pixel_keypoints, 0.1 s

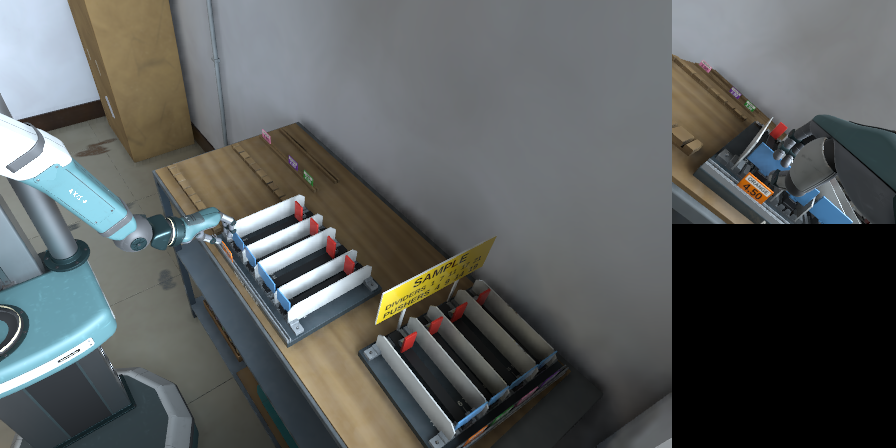R -278 29 1110, 27 45 85, 76 -65 10, 14, tips 15 32 124, 23 62 125, 6 62 125. Base. Camera 948, 7 -70 -72

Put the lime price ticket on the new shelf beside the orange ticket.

R375458497393502496401492497t500500500i500499500m500500500 B500500500
